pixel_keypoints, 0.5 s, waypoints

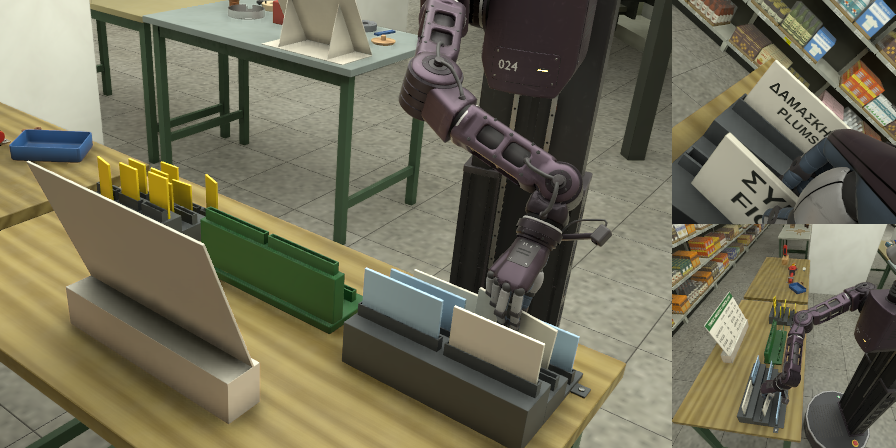R 260 139 1112, -4 89 46, -66 32 -68, 1, tips 13 33 105, 17 47 106, 3 46 105, -9 34 55, -18 33 50. Base. Camera 731, 4 -89 -46

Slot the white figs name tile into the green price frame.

R679441473669553473663560476t500509497i500495497m500497498r500500500l500499501
